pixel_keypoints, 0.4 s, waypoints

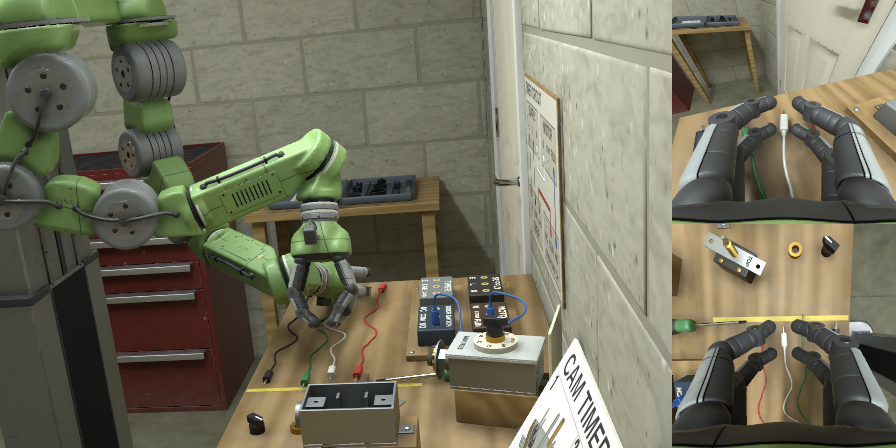R -18 146 1204, 5 99 -13, -99 7 14, 16, tips 18 -16 147, 18 16 147, -18 17 147, -18 -17 147. L 39 113 1564, 50 7 86, 86 3 -50, 16, tips 18 16 147, 18 -16 147, -18 -16 147, -18 17 147. Base. Camera 544, -10 -96 -25

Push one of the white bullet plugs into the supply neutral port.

R484524500500638500475640500t500501500i500500500m500500500r500500500 L489588502528590501510589503t500500500i500500501m500500500r500500500 B500500500
